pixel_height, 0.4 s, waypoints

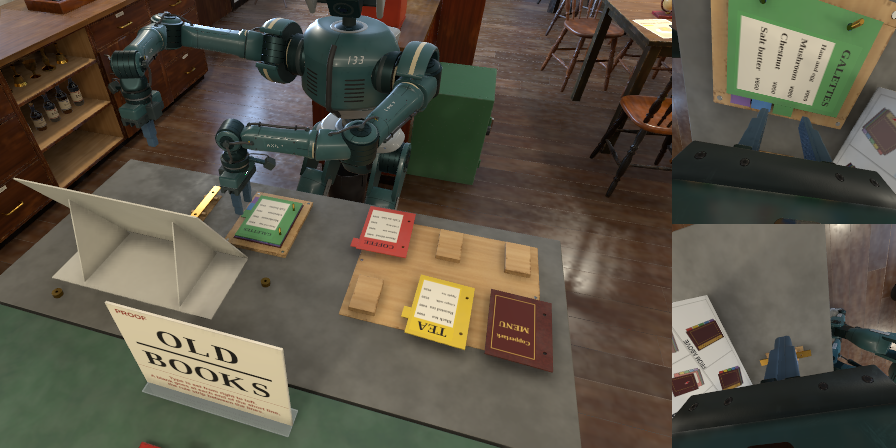R -483 647 1040, 0 100 1, 29 -1 96, 0. L -242 768 928, 1 100 0, -27 0 -96, 44. Base. Camera 820, 0 67 74, 100 -1 0

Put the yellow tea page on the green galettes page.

R152140173500500500500 L283223067501502500500 B500500500
